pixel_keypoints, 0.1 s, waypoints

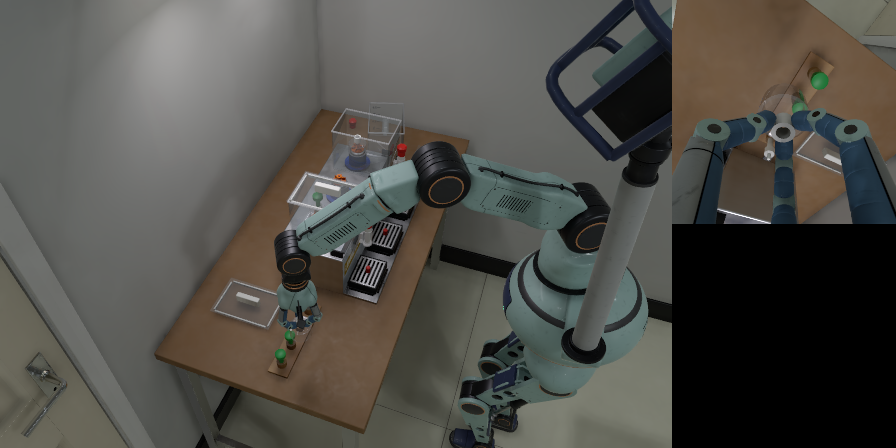R -88 234 1412, 2 69 72, -93 -25 26, 16, tips 0 -17 146, 14 8 145, -13 8 146. Base. Camera 2078, -2 -69 -72

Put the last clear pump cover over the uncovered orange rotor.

R460596500467643501459640499t500508496i491495495m510494495 B514487500
